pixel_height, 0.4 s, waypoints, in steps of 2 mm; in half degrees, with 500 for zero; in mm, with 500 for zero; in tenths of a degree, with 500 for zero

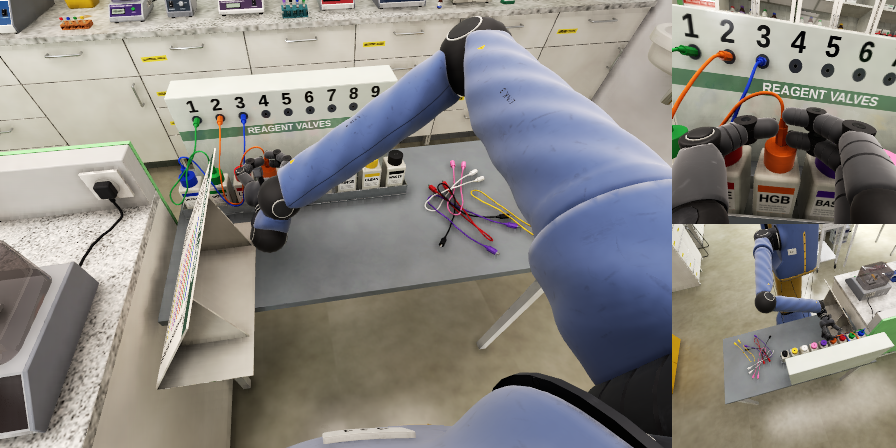R -186 544 683, -16 0 99, 99 -7 16, 5, tips 0 -18 159, 15 7 161, -15 13 160. Base. Camera 1508, 0 77 64, 100 0 0

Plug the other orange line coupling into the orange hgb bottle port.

R267159479495500505495t500505498i500495497m500496499 B500500500
